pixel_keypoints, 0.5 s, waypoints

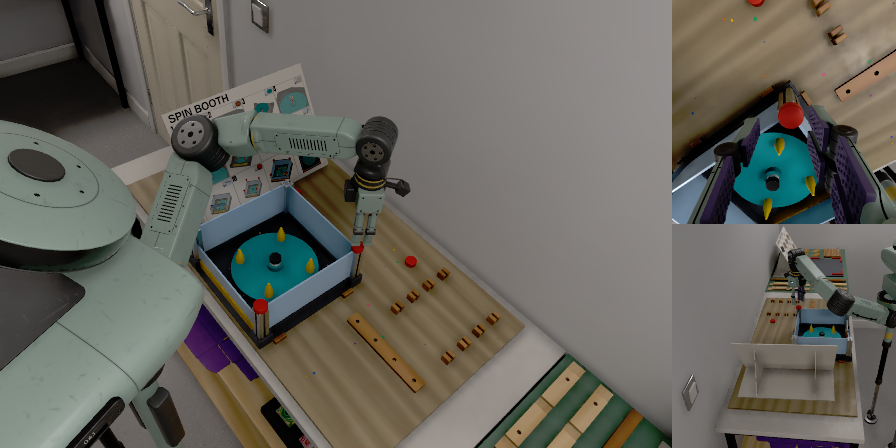R 54 11 1114, -9 67 74, 8 74 -66, 46. Base. Camera 1023, 9 -67 -74

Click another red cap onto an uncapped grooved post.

R524400569518444562517473564 B500500500
